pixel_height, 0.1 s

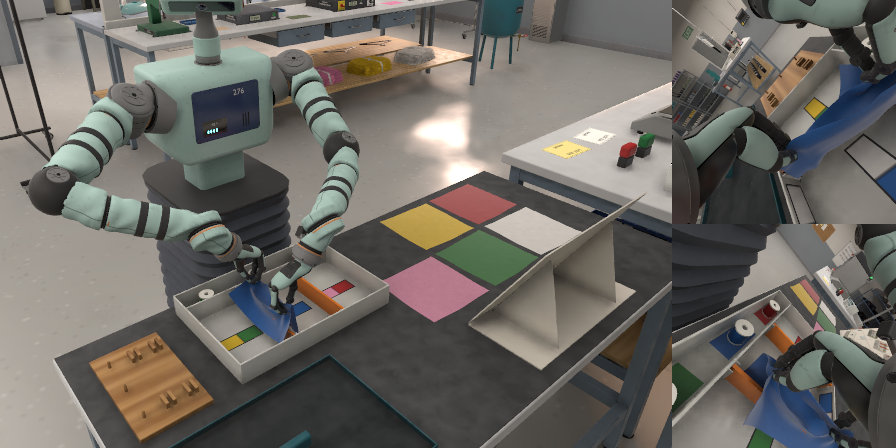R -199 764 1075, 2 100 1, 76 -2 64, 0, tips 13 38 103, 19 45 105, 4 40 103. L -114 765 974, -1 100 -1, 77 2 64, 0, tips 12 -32 103, 17 -44 105, 3 -46 104. Base. Camera 856, 0 50 87, 100 0 0

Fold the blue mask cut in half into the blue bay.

R253278089500500500500t502511495i498490496m499498499 L287305088500500500500t502487495i500510496m500502499 B500500500
